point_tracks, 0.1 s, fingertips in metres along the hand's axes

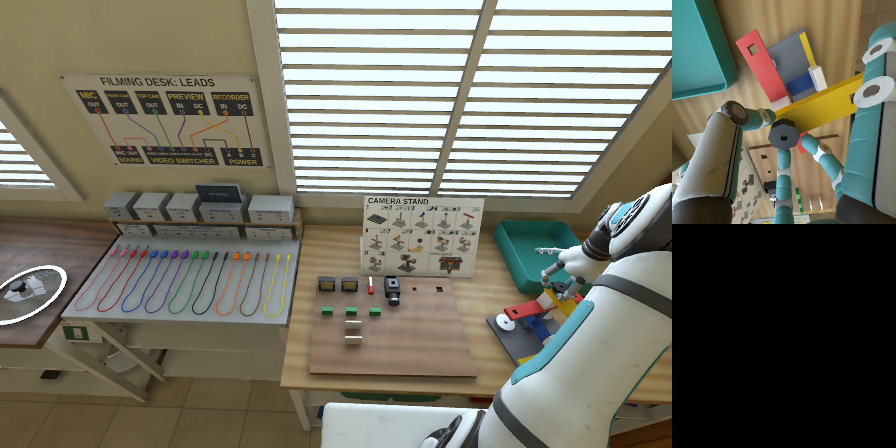R 622 173 814, 0 71 71, -91 29 -29, 43, tips 0 -29 146, 113 -37 129, 18 24 147, -17 24 146, -112 -37 129. Base. Camera 1720, 0 -70 -71
0: (586.6, 258.8, 0.729)
1: (568.2, 281.7, 0.824)
2: (552.4, 289.9, 0.805)
3 thumb: (0.000, -0.029, 0.146)
4 index: (0.113, -0.037, 0.129)
5 middle: (0.018, 0.024, 0.147)
6 ring: (-0.017, 0.024, 0.146)
7 little: (-0.112, -0.037, 0.129)
base: (0.000, 0.000, 0.000)

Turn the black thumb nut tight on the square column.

0: (586.8, 259.1, 0.729)
1: (566.3, 280.3, 0.827)
2: (554.2, 291.4, 0.802)
4 index: (0.113, -0.037, 0.130)
5 middle: (0.017, 0.024, 0.147)
6 ring: (-0.018, 0.024, 0.146)
7 little: (-0.113, -0.037, 0.129)
